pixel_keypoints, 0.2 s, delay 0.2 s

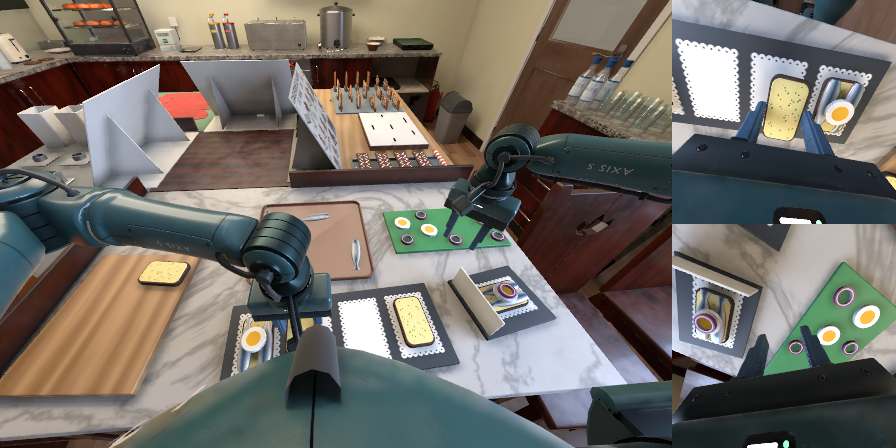R 274 29 517, 0 71 71, -76 -46 46, 46. L -62 173 408, 1 71 71, -100 5 -4, 49. Base. Camera 469, 0 -71 -71

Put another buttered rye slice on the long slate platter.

R682444606670515592641496587 L464597505454654501490645507 B500500500
